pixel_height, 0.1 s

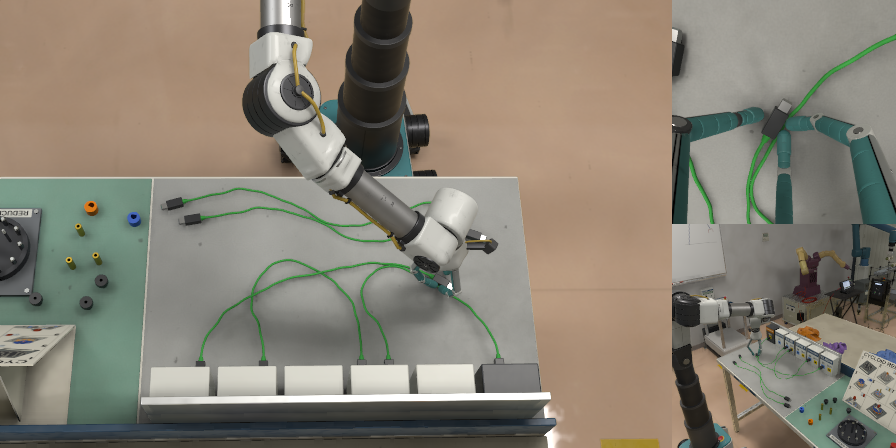R 279 1734 655, 8 100 -5, -51 0 -86, 20, tips 0 -31 200, 8 4 200, -7 4 200. Base. Camera 1753, 4 91 41, 100 -4 0

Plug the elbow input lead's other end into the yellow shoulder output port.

R438283014500500500499t500500500i500500500m500499499 B500500500
